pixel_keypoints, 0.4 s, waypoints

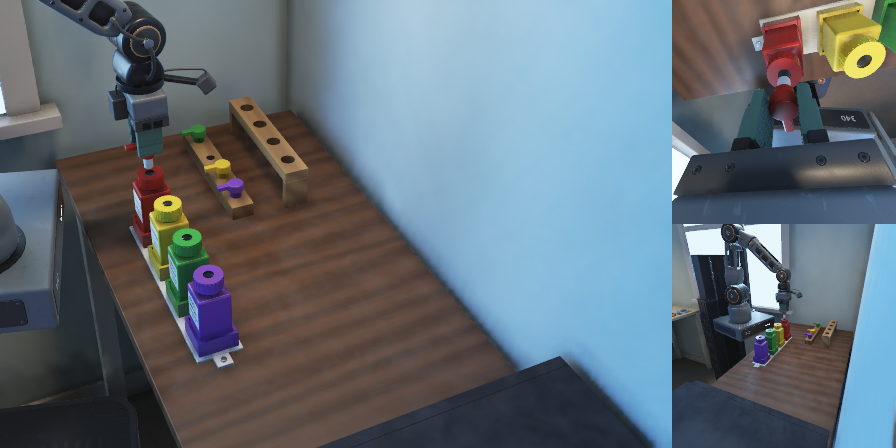R -298 -129 1400, -4 79 62, 45 57 -69, 27. Base. Camera 1728, 5 -79 -62

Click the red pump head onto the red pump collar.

R304279501308371498314389504 B500500500
